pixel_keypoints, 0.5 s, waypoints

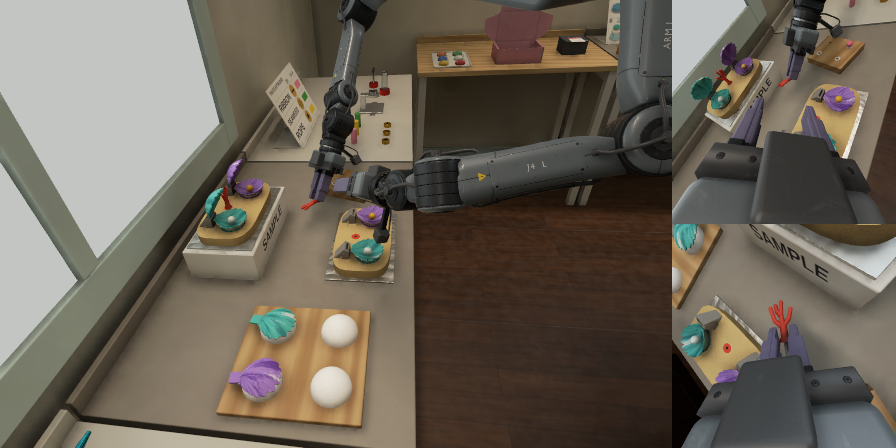R -52 -77 1117, -29 96 5, -63 -23 74, 16. L 35 -74 882, -44 -7 90, 87 22 44, 56. Base. Camera 690, -8 -80 -60

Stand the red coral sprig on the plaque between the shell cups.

R488390509490448477481450465 L533459549524440537494449547 B500500500
